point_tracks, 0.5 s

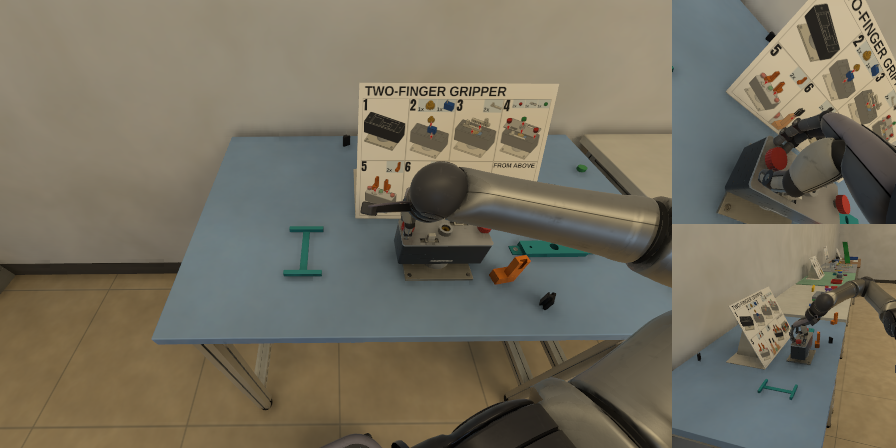R 136 3 562, 0 66 75, 22 -73 65, 31, tips 12 18 104, 20 61 106, 5 61 105, -9 33 55. Base. Head -20 49. Camera 539, 0 -66 -75
0: (420.3, 174.9, 0.472)
1: (405.5, 234.5, 0.546)
2: (407.2, 214.9, 0.579)
3: (0.012, 0.018, 0.104)
4: (0.020, 0.061, 0.106)
5: (0.005, 0.061, 0.105)
6: (-0.009, 0.033, 0.055)
base: (0.000, 0.000, 0.000)
head: (-0.350, 0.850)

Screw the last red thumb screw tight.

0: (420.5, 175.7, 0.472)
1: (418.6, 232.0, 0.551)
2: (395.9, 218.2, 0.574)
3: (0.013, 0.018, 0.104)
5: (0.005, 0.060, 0.105)
